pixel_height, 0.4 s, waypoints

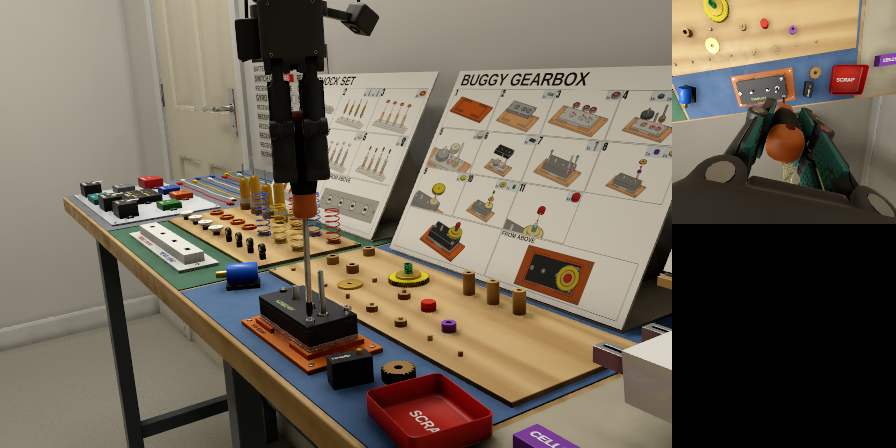R -40 90 641, 0 100 0, 10 0 -100, 30. Camera 291, -1 24 97, 100 6 0

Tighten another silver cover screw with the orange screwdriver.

R297156202501404499491
